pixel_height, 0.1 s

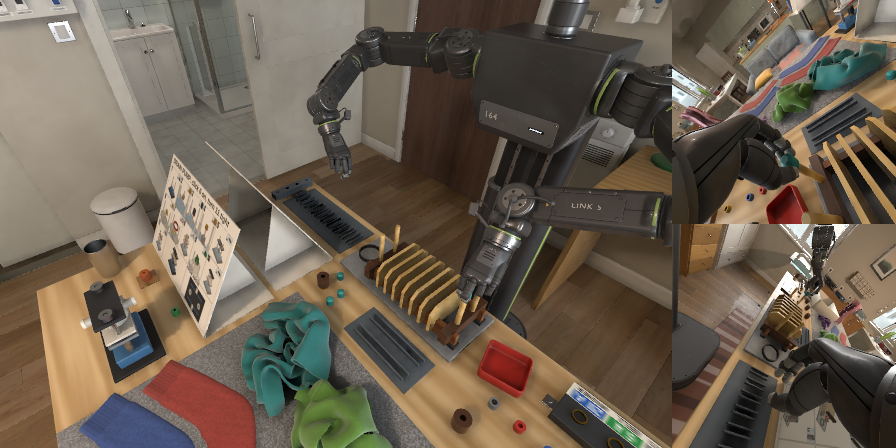R 6 548 885, 0 100 0, 43 0 -90, 20, tips 12 23 105, 20 55 106, 6 56 105, -8 34 56, -18 33 50. L 255 569 451, -3 100 -3, 67 4 74, 11, tips 12 -26 105, 20 -49 106, 5 -51 105, -8 -36 47, -18 -35 43. Base. Camera 734, -1 65 76, 100 2 0

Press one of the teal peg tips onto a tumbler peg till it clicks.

R341171186500500500501t500500500i500500500m500500500l500500500 L466293161500500500489t502490497i499506498m500503499r500500499l500501501 B500500500
